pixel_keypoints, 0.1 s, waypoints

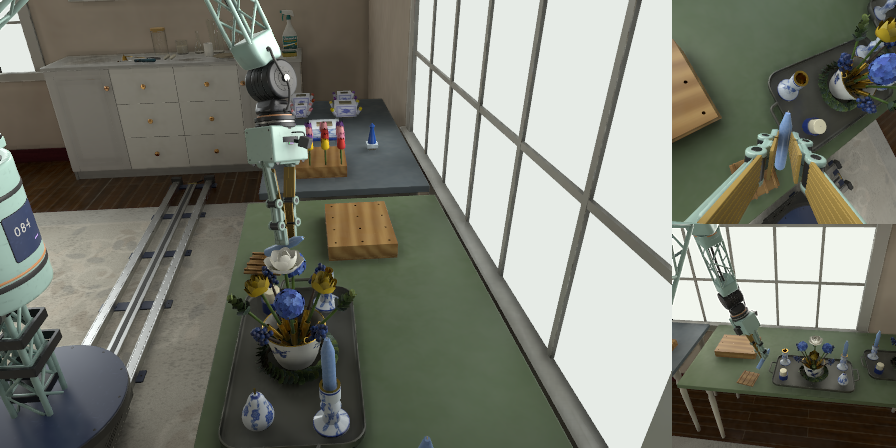R -115 22 1137, 8 99 15, -56 17 -81, 19. Base. Camera 689, -3 -88 -48

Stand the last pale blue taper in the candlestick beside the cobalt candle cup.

R445427500460504477448506485 B500500500
